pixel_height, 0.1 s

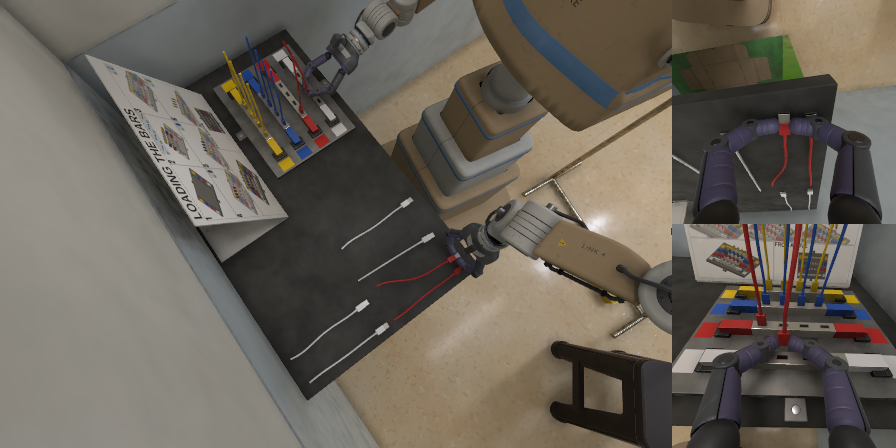R -66 815 566, -74 41 -53, -58 0 81, 7, tips 0 -13 144, 0 11 145. L 287 860 136, -19 97 -11, 50 0 -87, 8, tips 0 13 128, 0 -12 130. Base. Camera 860, 0 97 25, 100 0 0

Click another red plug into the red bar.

R307088047500500500493t500523488i500467480 L453256000500500500492t500498499i500504498 B500500500
